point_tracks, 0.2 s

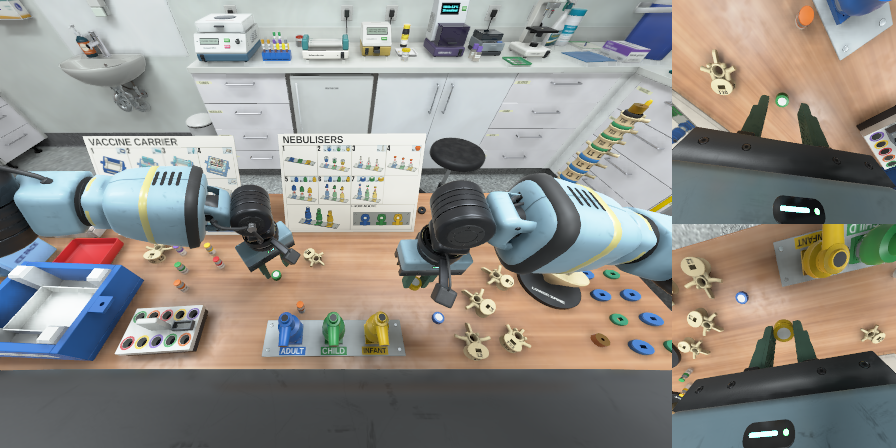R 164 119 464, -1 63 78, -100 1 -3, 25. L -151 109 562, 1 64 77, -77 50 -41, 41. Base. Head 0 50. Camera 590, 0 -64 -77
0: (435.0, 249.2, 0.371)
1: (425.0, 280.2, 0.465)
2: (403.2, 280.6, 0.463)
10: (262.8, 238.3, 0.470)
11: (263.9, 273.4, 0.550)
12: (285.4, 259.3, 0.575)
base: (0.000, 0.000, 0.000)
head: (0.000, 0.879)

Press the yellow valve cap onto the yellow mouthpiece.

0: (417.8, 263.4, 0.331)
1: (407.6, 294.5, 0.425)
2: (389.6, 294.8, 0.424)
10: (259.6, 238.2, 0.497)
11: (260.9, 271.4, 0.577)
12: (281.7, 258.4, 0.601)
